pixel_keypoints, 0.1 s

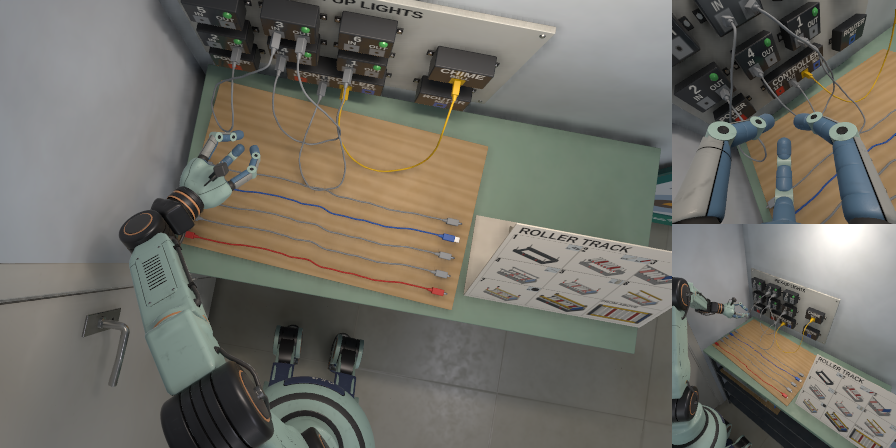R -178 -147 931, 50 -69 52, 32 71 63, 26, tips 0 -21 147, 19 11 147, -18 11 147. Base. Camera 2015, 2 -8 -100

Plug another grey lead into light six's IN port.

R381468510421397512431432509t500500500i500499499m500500500 B500500500
